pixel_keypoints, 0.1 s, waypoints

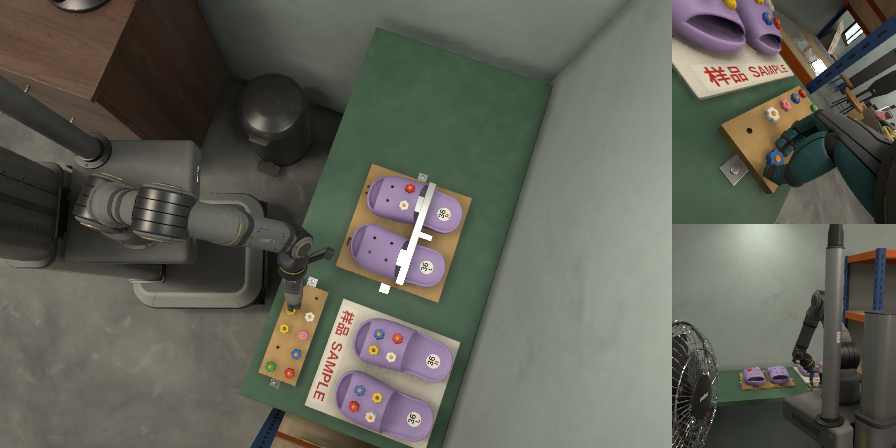R -92 169 1197, 0 16 99, -16 97 -16, 24, tips 13 20 105, 17 59 106, 4 54 105. Base. Camera 1236, 0 -15 -99

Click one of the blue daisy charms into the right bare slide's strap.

R457600503463590502460612503t500500499i500492499m500495500 B500500500
